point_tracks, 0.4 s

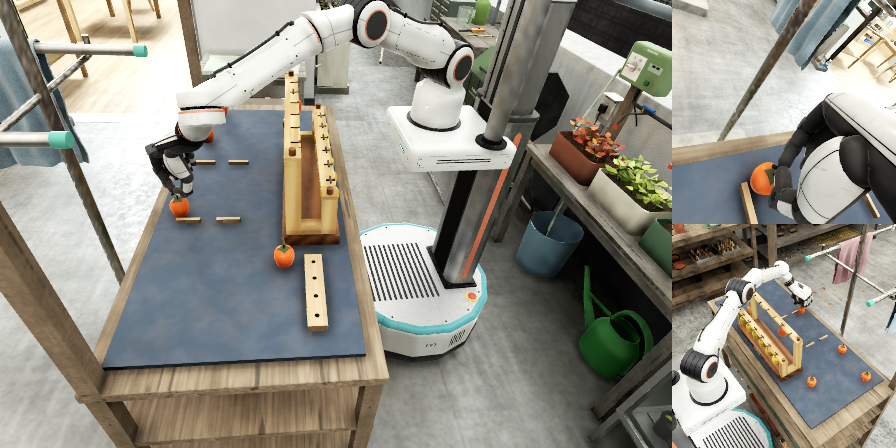R -398 -78 992, -6 77 64, -78 -44 46, 0, tips 25 55 155, 27 75 157, 9 62 97, -14 57 87, -30 57 78. Base. Camera 1484, 6 -76 -64
0: (166.0, 149.4, 0.915)
1: (178.6, 193.6, 0.987)
2: (173.8, 190.4, 0.996)
3: (0.025, 0.055, 0.155)
4: (0.027, 0.075, 0.157)
5: (0.009, 0.062, 0.097)
6: (-0.014, 0.057, 0.087)
7: (-0.030, 0.057, 0.078)
base: (0.000, 0.000, 0.000)

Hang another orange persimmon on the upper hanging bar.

0: (164.2, 141.7, 0.902)
1: (177.1, 187.0, 0.974)
2: (172.3, 183.8, 0.983)
3: (0.026, 0.061, 0.152)
4: (0.028, 0.070, 0.154)
5: (0.009, 0.062, 0.091)
6: (-0.015, 0.059, 0.081)
7: (-0.030, 0.059, 0.073)
